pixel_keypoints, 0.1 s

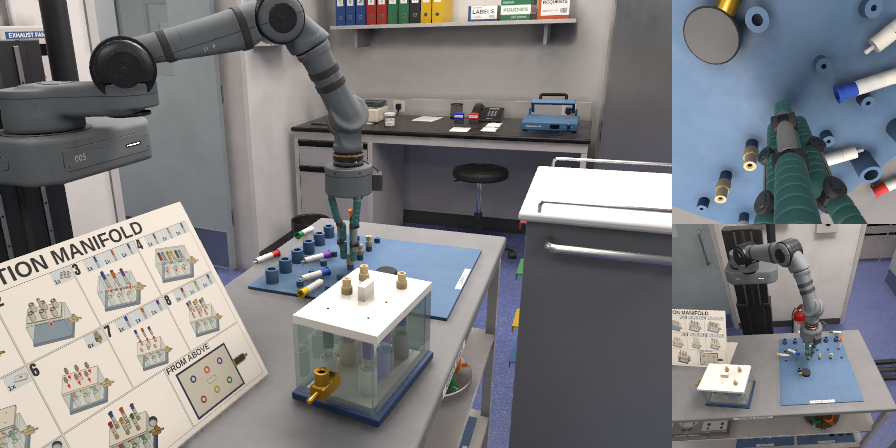R 31 64 1279, 3 95 31, -54 28 -80, 11. Base. Camera 509, -3 -95 -31

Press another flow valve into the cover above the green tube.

R512464500516540497510545503
